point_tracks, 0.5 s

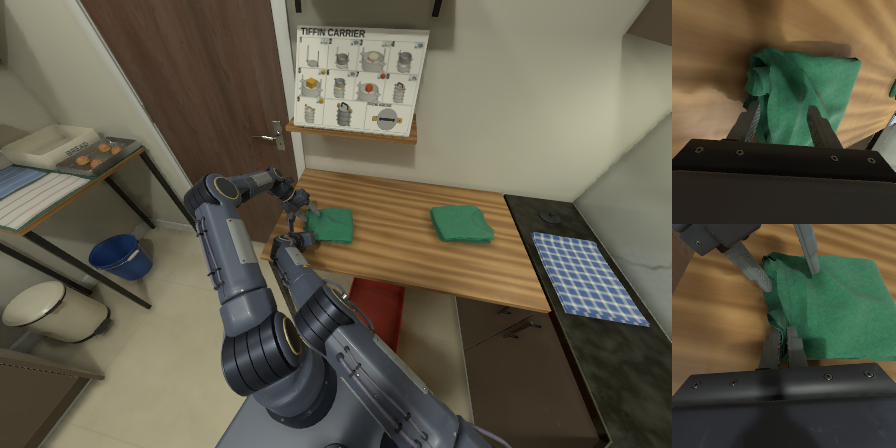R -115 40 888, 20 -16 97, 97 -12 -22, 8. L -104 -35 933, 58 56 59, 81 -35 -47, 58. Base. Head 29 49. Camera 720, 0 -66 -75
0: (294.9, 240.3, 0.771)
1: (302.8, 233.6, 0.891)
2: (309.3, 232.8, 0.885)
10: (289.8, 196.3, 0.863)
11: (317.2, 211.0, 0.915)
12: (303.1, 217.9, 0.952)
base: (0.000, 0.000, 0.000)
head: (0.500, 0.850)

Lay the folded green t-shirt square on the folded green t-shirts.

0: (294.9, 240.4, 0.772)
1: (302.8, 233.7, 0.891)
2: (309.3, 232.9, 0.885)
10: (289.9, 197.2, 0.867)
11: (317.1, 211.8, 0.919)
12: (303.0, 218.7, 0.956)
head: (0.502, 0.850)
